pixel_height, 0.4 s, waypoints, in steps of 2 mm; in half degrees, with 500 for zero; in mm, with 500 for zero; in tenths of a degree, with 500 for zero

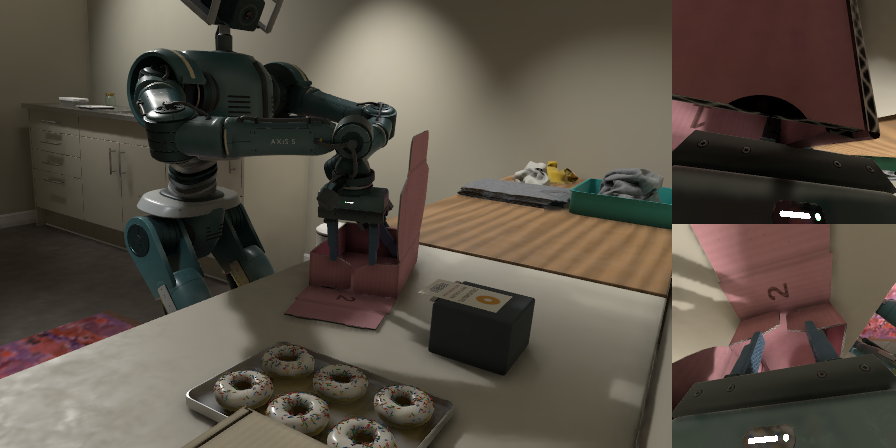R 46 284 919, 6 98 17, -96 2 28, 58. L 147 334 1141, 60 78 -17, 29 -1 96, 10. Base. Camera 1157, 1 24 97, 100 -5 0

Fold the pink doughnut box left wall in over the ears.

R353256435500500501501 L395249410500500501508 B500500500
